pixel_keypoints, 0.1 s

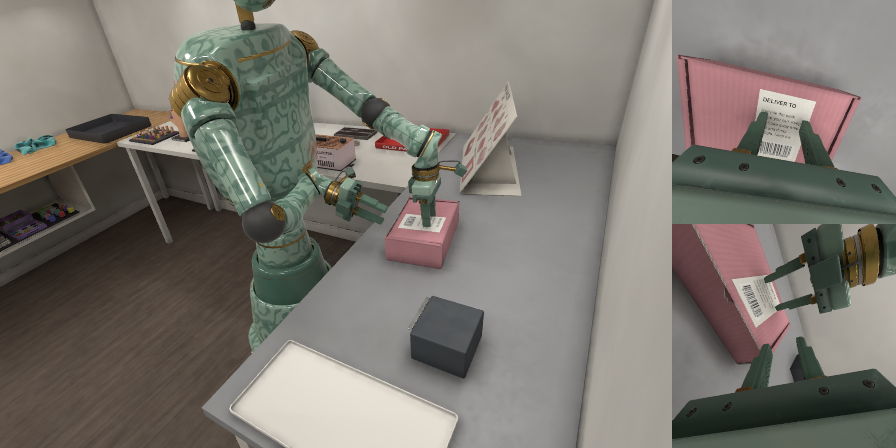R 119 -26 1053, 88 41 -22, 13 -68 -72, 35. L 252 -19 1068, 18 85 49, -43 52 -74, 45. Base. Camera 671, -13 -84 -52

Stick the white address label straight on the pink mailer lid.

R494465433533505453539485438 L583432513582501513588483513 B500500500
